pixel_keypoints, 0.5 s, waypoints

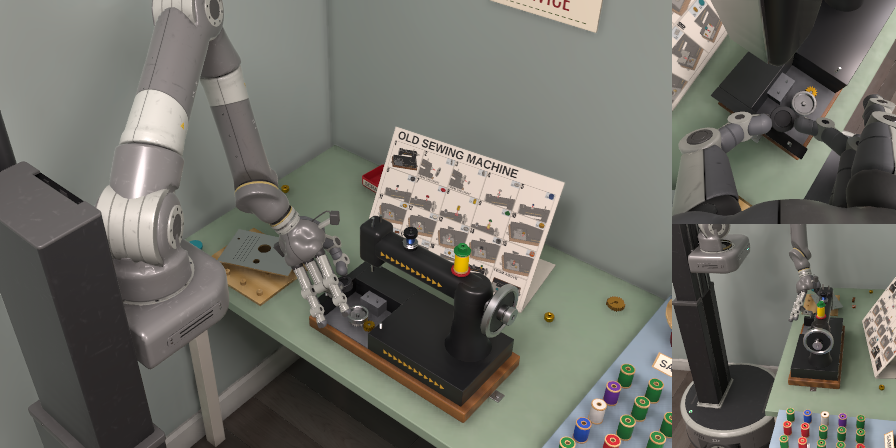R 13 121 1800, 62 68 39, -17 60 -78, 27, tips 0 -28 158, 30 108 170, 0 23 160, -30 112 168. Base. Camera 1321, -2 -78 -62

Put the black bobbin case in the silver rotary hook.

R481562492519611487515626494t500503499i500502499m500497498r500504496 B500500500
